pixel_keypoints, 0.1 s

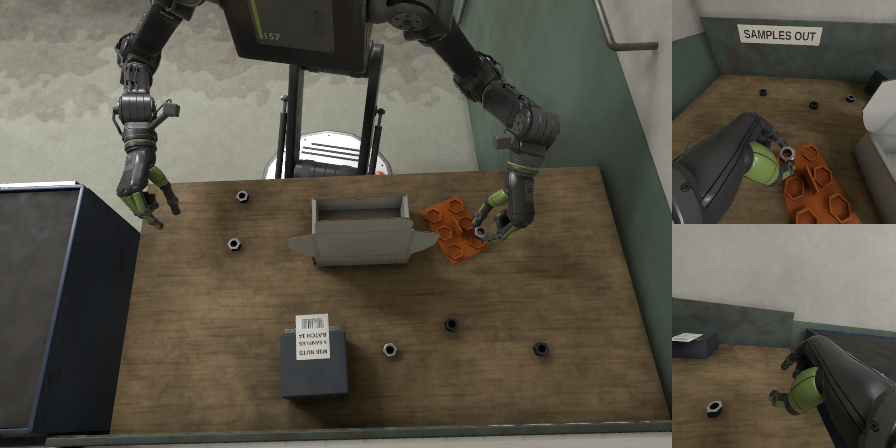R -338 -16 916, 44 81 39, -34 55 -76, 22, tips 15 21 125, 15 72 125, 6 43 74, -10 40 66, -22 39 60. L 296 13 933, -52 53 67, -38 -85 37, 8, tips 15 -31 124, 15 -65 125, 7 -44 64, -10 -41 57, -22 -41 51. Base. Camera 1774, -4 -39 -92

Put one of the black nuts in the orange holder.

R294409500337478500324495500t500500500i500500500m500500501r500500500l500500500 L689463512641508509646520512t501488496i502513496m500499500r499499499l500499499
